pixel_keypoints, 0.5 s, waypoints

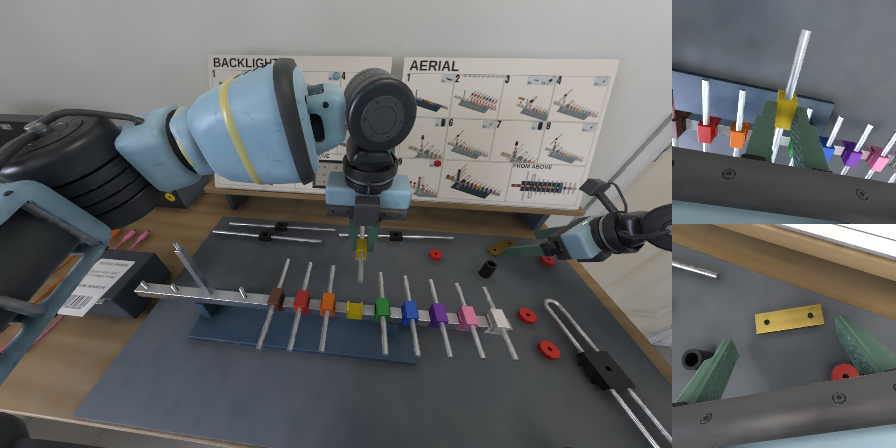R 432 42 505, -27 20 94, 88 -33 33, 96. L 44 32 381, 1 75 66, 99 7 -9, 17. Base. Camera 433, 0 -75 -67

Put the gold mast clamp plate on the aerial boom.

R727522624651542604682520594 L531435501531527503519526499 B500500500
